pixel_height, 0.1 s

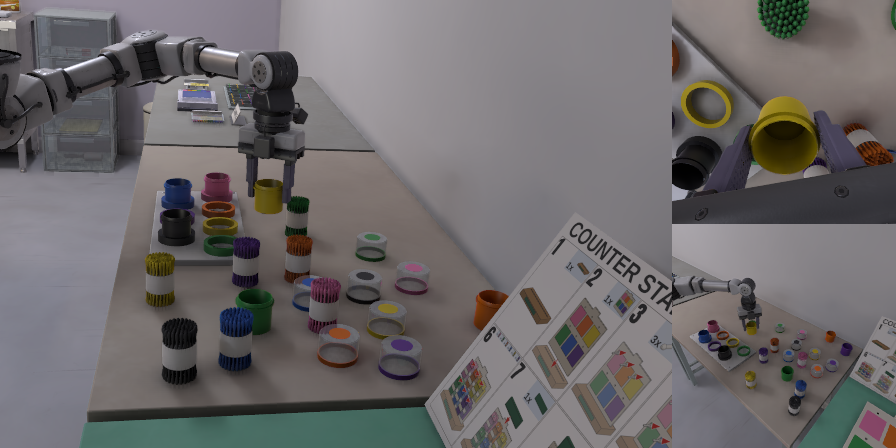R -87 430 1252, 1 100 0, 95 -1 -31, 57. Base. Camera 544, 3 36 93, 100 -8 0

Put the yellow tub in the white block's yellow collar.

R244186113500500501498 B500500500
